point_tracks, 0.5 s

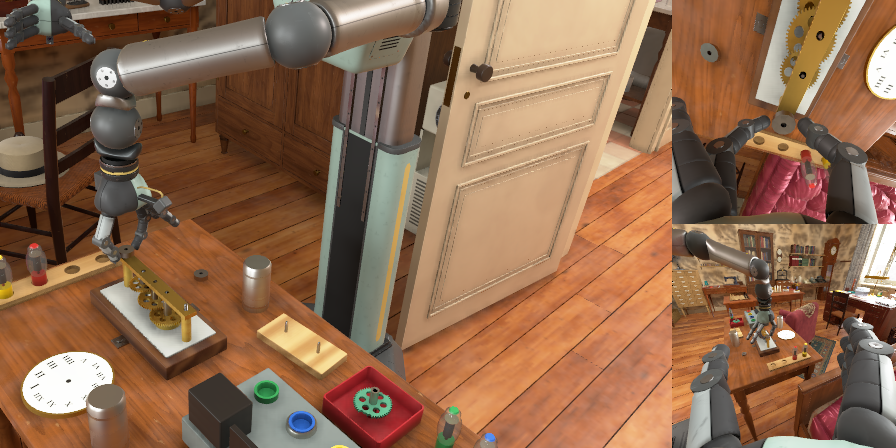R -577 -380 1332, 34 58 -74, -92 3 -39, 126, tips 0 -75 145, 23 74 147, 0 74 147, -23 74 147. L -368 41 1153, -11 84 53, -48 42 -77, 31, tips 0 25 145, 23 -103 129, 0 -24 146, -23 -102 129. Base. Camera 791, 10 -85 -52
0: (48.0, 14.4, 1.421)
1: (87.6, 37.7, 1.361)
2: (8.8, 32.1, 1.303)
3: (0.000, -0.075, 0.145)
4: (0.023, 0.074, 0.147)
5: (0.000, 0.074, 0.147)
6: (-0.023, 0.074, 0.147)
10: (120.2, 186.6, 1.090)
11: (113.6, 253.0, 1.134)
12: (135.1, 239.9, 1.173)
13: (0.000, 0.025, 0.145)
14: (0.023, -0.103, 0.129)
15: (0.000, -0.024, 0.146)
16: (-0.023, -0.102, 0.129)
base: (0.000, 0.000, 0.000)

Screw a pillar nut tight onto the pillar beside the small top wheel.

0: (48.0, 14.3, 1.420)
1: (87.6, 37.7, 1.361)
2: (8.7, 32.0, 1.303)
10: (120.5, 186.4, 1.089)
11: (129.7, 254.0, 1.135)
12: (120.4, 238.5, 1.171)
14: (0.023, -0.102, 0.130)
15: (0.000, -0.023, 0.146)
16: (-0.023, -0.103, 0.129)
